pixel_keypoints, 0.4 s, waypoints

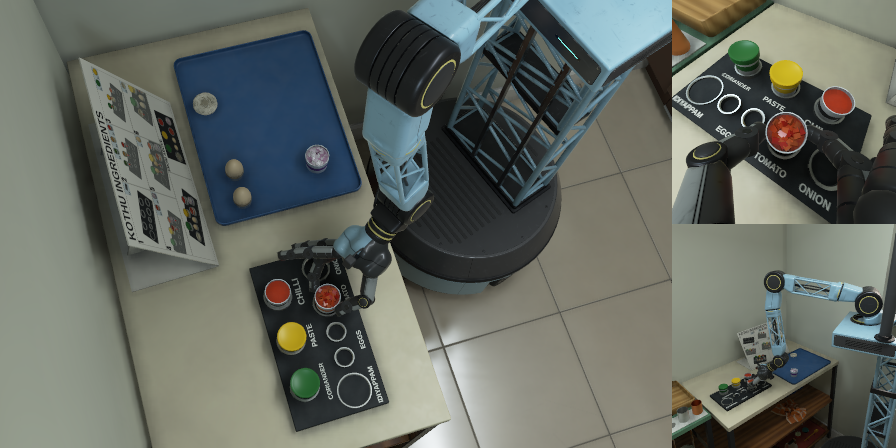R -11 148 1691, -52 73 45, -73 -65 20, 47, tips 0 -34 176, 30 126 156, 0 37 179, -30 126 155. Camera 1702, 6 -36 -93

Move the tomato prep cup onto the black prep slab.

R525548507503620508484595507t500506499i500500500m500491498r500499501
